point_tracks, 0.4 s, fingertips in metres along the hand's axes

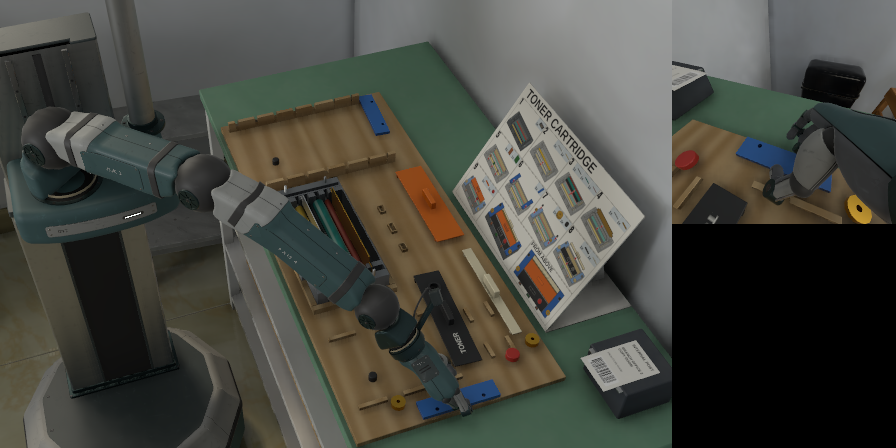R 222 292 1607, 51 37 78, 32 76 -57, 29, tips 16 17 107, 16 77 107, 6 44 74. Base. Camera 1386, 0 -71 -71
0: (431.4, 372.0, 1.513)
1: (454.8, 376.3, 1.620)
2: (465.9, 400.1, 1.593)
3 thumb: (0.016, 0.017, 0.107)
4 index: (0.016, 0.077, 0.107)
5 middle: (0.006, 0.044, 0.074)
base: (0.000, 0.000, 0.000)

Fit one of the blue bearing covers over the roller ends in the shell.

0: (429.9, 383.5, 1.533)
1: (454.7, 390.2, 1.636)
2: (462.6, 407.2, 1.617)
3 thumb: (0.017, 0.025, 0.106)
4 index: (0.017, 0.070, 0.107)
